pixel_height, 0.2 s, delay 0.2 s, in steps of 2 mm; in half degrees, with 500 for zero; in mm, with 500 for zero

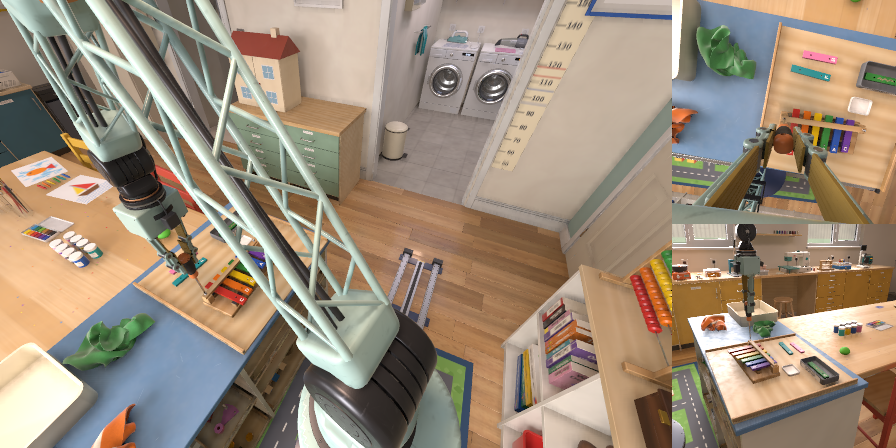R -451 637 501, 0 100 0, 40 0 91, 32. Camera 1648, 0 69 72, 100 0 0

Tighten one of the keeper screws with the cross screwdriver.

R183260508500458500468
